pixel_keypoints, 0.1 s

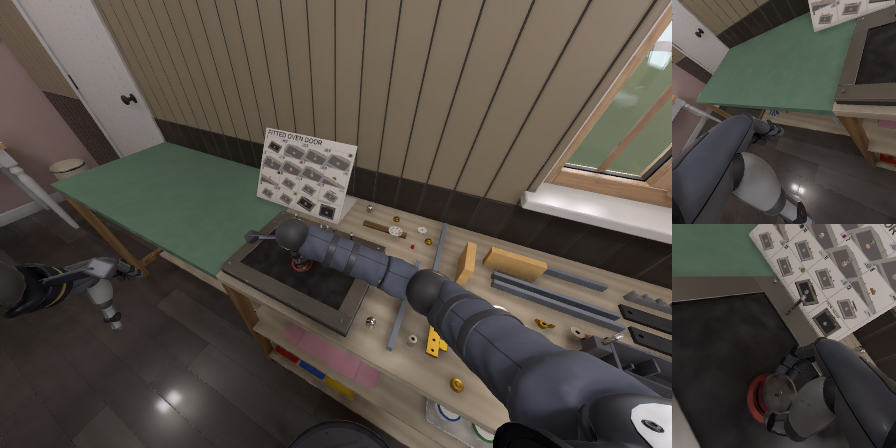R -110 98 696, 0 75 67, -1 -67 75, 45, tips 15 15 124, 24 75 125, 6 75 125, -10 43 56, -22 42 51. L -424 149 454, 0 74 67, 33 64 -70, 96, tips 15 12 123, 21 -106 124, 4 -106 125, -13 -107 122, -28 -104 102. Base. Head -10 42. Camera 599, 0 -74 -67

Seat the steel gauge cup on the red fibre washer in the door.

R459505504463557512465539496t502521496i499489498m500489497r500500500l501500500 L247552499 B500500500
